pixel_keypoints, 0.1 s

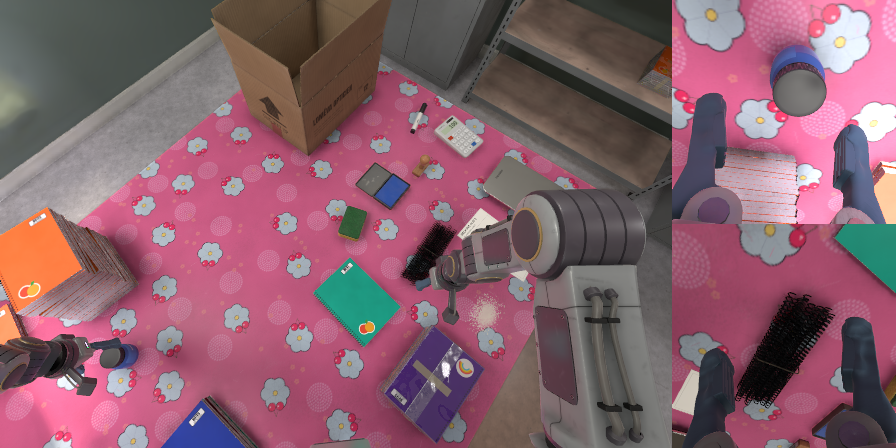R 244 143 732, 0 36 93, -100 9 -3, 72. L -537 296 686, 1 36 93, -79 58 -22, 72. Base. Camera 1297, 0 -36 -93

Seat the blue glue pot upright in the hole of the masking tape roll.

R618571500 L220702543245718536283678536 B500500500
